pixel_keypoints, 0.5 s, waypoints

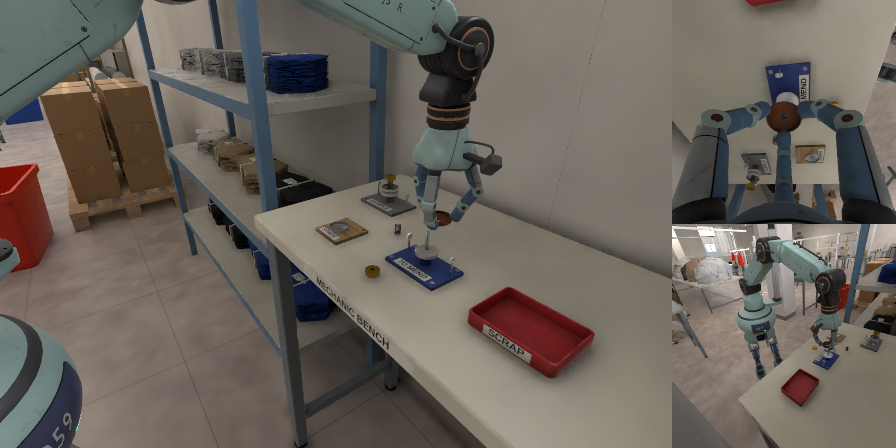R 170 -16 623, 6 86 50, -100 3 7, 36, tips 0 -26 146, 23 13 146, -22 13 146. Base. Camera 390, -3 -89 -46

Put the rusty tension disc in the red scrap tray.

R650404367659520371631511406t500506498i491496497m508496497 B500500500
